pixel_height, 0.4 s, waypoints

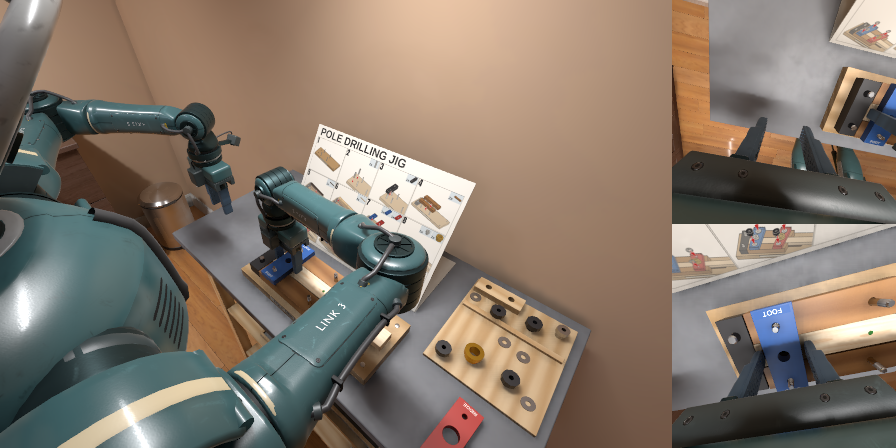R -123 553 504, 0 100 0, 72 0 -69, 55. L -292 475 623, -1 100 0, 72 0 -69, 47. Base. Camera 618, -2 66 75, 100 2 0

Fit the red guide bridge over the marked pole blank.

R290248116499500500505 B500500500
